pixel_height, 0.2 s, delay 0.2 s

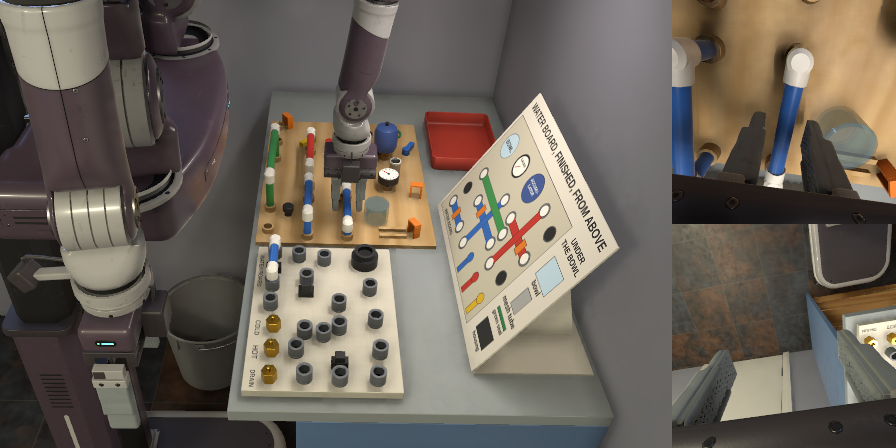R -193 581 448, 0 100 0, -2 0 100, 94. L 50 779 1020, -1 100 0, 100 1 1, 35. Base. Camera 828, 2 63 77, 100 -4 0

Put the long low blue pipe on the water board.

R134374247500500500500 L346201049499500500465 B500500500
